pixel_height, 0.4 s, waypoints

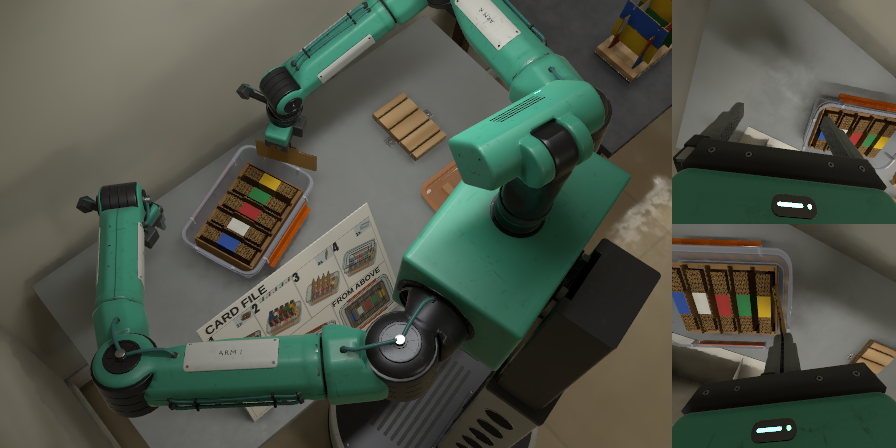R -61 1563 893, 0 100 -2, 30 1 96, 2. L -340 1549 642, 1 100 0, 48 0 88, 110. Base. Camera 1749, 3 91 41, 100 -3 0

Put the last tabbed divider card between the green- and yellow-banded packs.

R261164172500523501498 L143247200 B500500500
